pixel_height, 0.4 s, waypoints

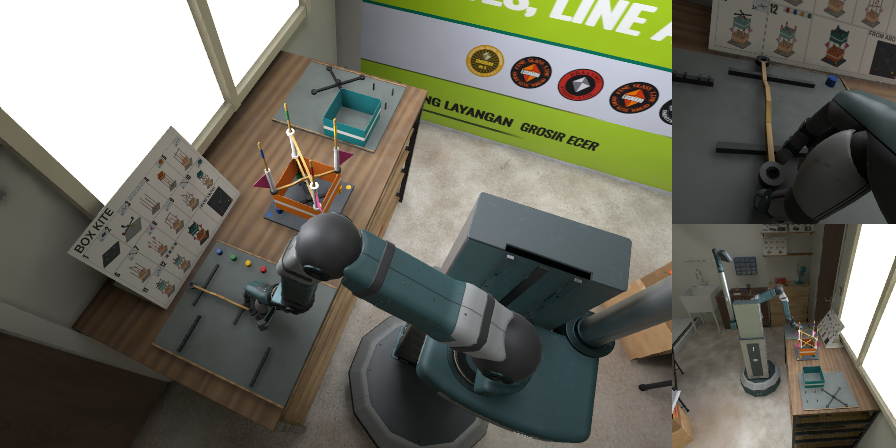R -262 1051 308, -31 91 -26, -64 0 77, 17, tips 15 25 124, 15 69 126, 6 43 74. Base. Camera 1076, -3 88 48, 100 3 0

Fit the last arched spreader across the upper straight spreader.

R252309025500500500489t500507500i500490500m500500500 B500500500
